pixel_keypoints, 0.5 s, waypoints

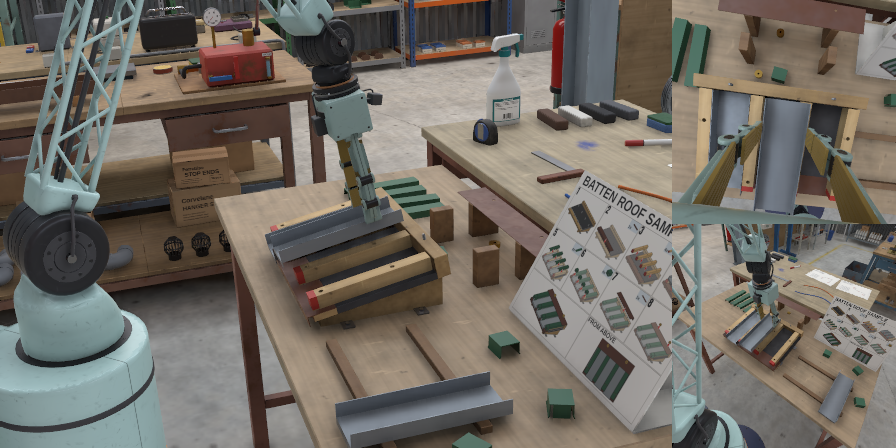R 58 -42 1780, 23 89 40, 26 34 -90, 85. Base. Camera 816, -6 -92 -38

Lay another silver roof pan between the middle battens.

R515396509521464507535487512 B500500500
